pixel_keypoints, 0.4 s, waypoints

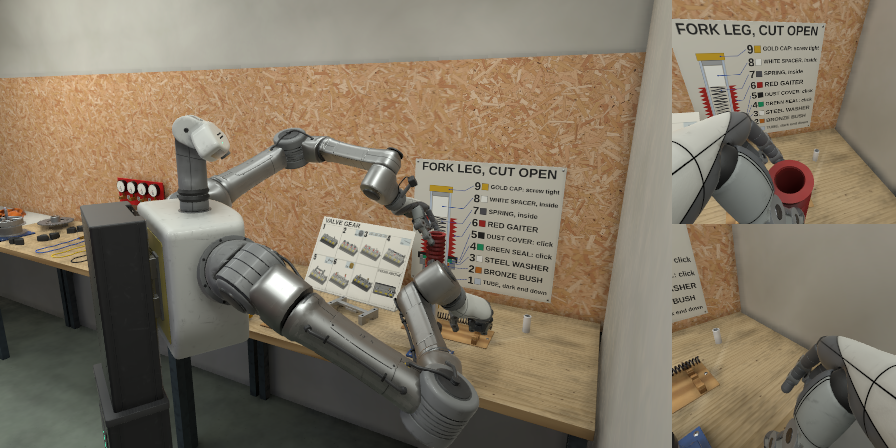R 341 264 1220, 3 71 71, 100 2 -5, 30, tips 13 19 134, 17 83 135, 7 47 80, -11 44 72. L 277 37 1328, 51 86 -6, -47 22 -85, 29, tips 13 -18 134, 17 -78 135, 7 -49 68, -11 -47 60. Base. Camera 741, 0 -97 -26

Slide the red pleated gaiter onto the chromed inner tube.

R639610500620651500642652500t500500500i500500500m500500500r500500500 L574479506595536511598531501t497480496i503519496m500501500r500501500 B500500500
